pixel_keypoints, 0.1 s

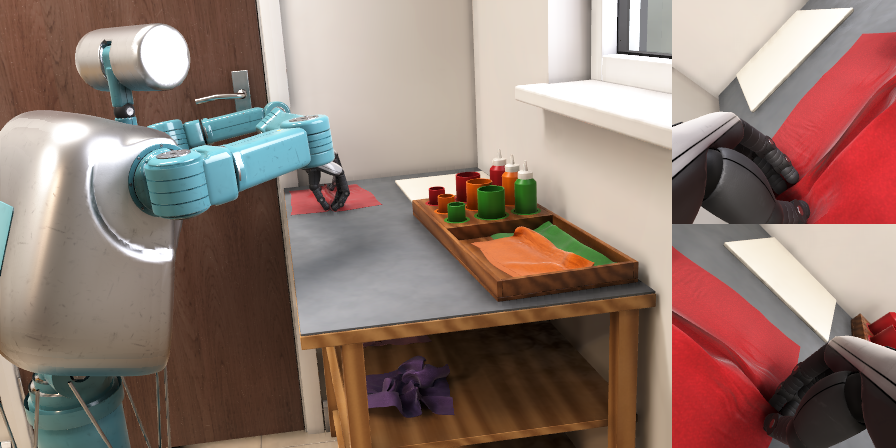R -16 -44 1703, 9 96 28, 99 -10 4, 3, tips 16 40 122, 20 56 124, 4 59 124. L -27 -98 1891, 9 96 28, -99 11 -4, 18, tips 15 -30 124, 21 -62 125, 4 -62 125. Base. Camera 442, -9 -96 -28

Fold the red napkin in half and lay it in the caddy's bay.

R488395500487472500499470500t500496502i500501501m500500500 L484377501479446501498444501t500505501i500496501m499496501 B500500500
